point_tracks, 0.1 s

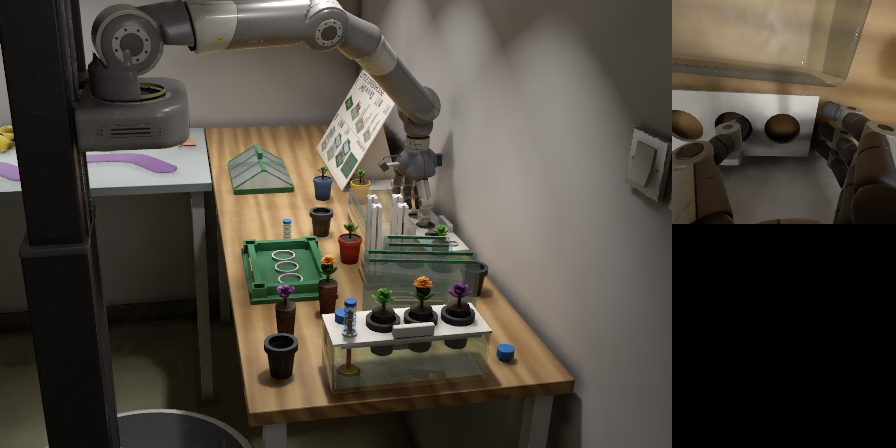R 205 -32 1965, 1 91 42, -24 -40 88, 95, tips 0 -61 176, 30 58 178, 0 58 178, -30 59 178. Base. Camera 734, 2 -93 -38
0: (416.0, 166.9, 1.915)
1: (422.2, 219.6, 1.914)
2: (407.3, 202.3, 2.016)
3: (0.000, -0.061, 0.176)
4: (0.030, 0.058, 0.178)
5: (0.000, 0.058, 0.178)
6: (-0.030, 0.059, 0.178)
base: (0.000, 0.000, 0.000)

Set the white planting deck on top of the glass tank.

0: (416.0, 167.6, 1.915)
1: (421.7, 219.7, 1.917)
2: (407.8, 203.3, 2.013)
3: (0.000, -0.054, 0.176)
4: (0.030, 0.052, 0.178)
5: (0.000, 0.052, 0.178)
6: (-0.030, 0.052, 0.178)
